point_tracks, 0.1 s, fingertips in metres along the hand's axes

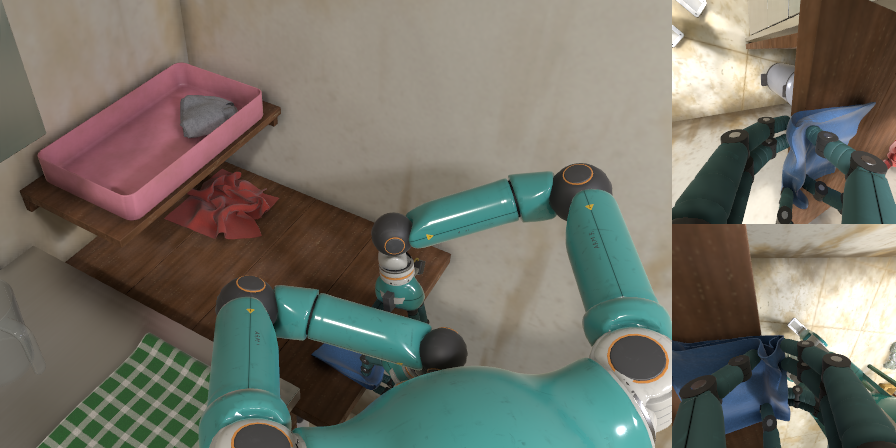R 126 210 1247, 13 82 55, 84 20 -50, 21, tips 0 -34 145, 12 4 147, -12 4 147. L 81 283 1203, -33 39 86, -75 -66 1, 14, tips 0 33 145, 12 0 145, -12 2 145. Base. Camera 1848, 2 -73 -68
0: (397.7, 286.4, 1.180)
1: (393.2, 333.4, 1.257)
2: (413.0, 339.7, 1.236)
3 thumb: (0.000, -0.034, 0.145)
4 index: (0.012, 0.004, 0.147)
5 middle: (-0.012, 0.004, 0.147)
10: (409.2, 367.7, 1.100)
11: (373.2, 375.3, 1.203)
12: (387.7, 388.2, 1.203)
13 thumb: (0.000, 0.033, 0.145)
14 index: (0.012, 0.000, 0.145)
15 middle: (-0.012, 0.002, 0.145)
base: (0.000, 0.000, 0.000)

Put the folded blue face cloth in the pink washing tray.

0: (396.2, 287.0, 1.183)
1: (394.9, 334.8, 1.257)
2: (412.6, 339.9, 1.238)
3 thumb: (0.000, -0.031, 0.144)
4 index: (0.012, 0.003, 0.146)
5 middle: (-0.012, 0.002, 0.146)
10: (409.2, 367.9, 1.101)
11: (376.5, 378.4, 1.204)
12: (384.9, 385.9, 1.203)
13 thumb: (0.000, 0.017, 0.141)
14 index: (0.012, 0.008, 0.141)
15 middle: (-0.012, 0.011, 0.140)
